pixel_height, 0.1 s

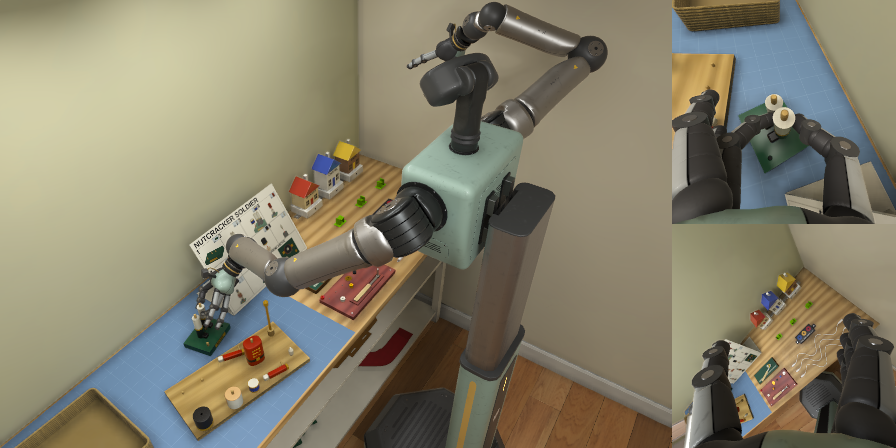R 284 737 1665, -43 77 47, 90 36 24, 126, tips 0 -75 145, 23 74 147, 0 74 147, -23 74 147. L -466 1247 1112, -63 64 -44, -58 0 82, 15, tips 0 17 144, 23 -78 145, 0 -16 146, -23 -78 145. Base. Camera 1366, -2 64 77, 100 4 0

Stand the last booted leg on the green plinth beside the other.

R430069628 L201308114500501500485t500472485i500500500m500544471r500500500 B500500500
